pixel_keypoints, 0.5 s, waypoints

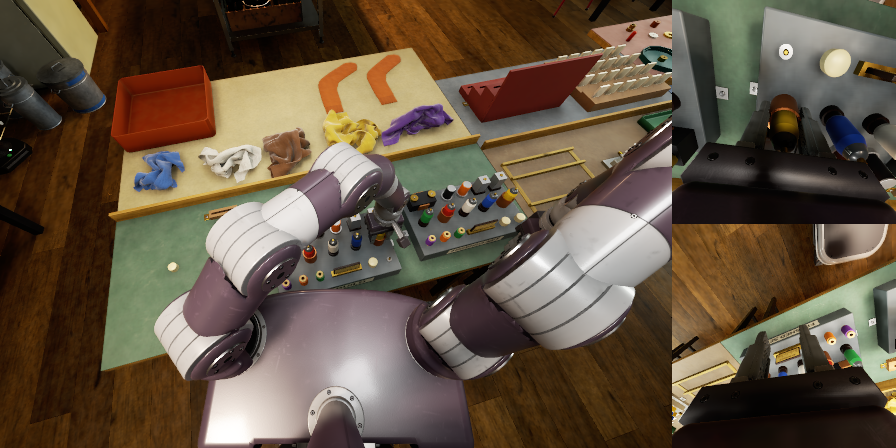R 449 64 684, 1 46 89, -100 1 0, 41. L 132 38 863, 0 47 88, -96 24 -13, 39. Base. Head 0 62. Camera 867, 0 -47 -88

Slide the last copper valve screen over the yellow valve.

R715504500694537500670538500 L547493517534524516548518514 B500500500 E500500
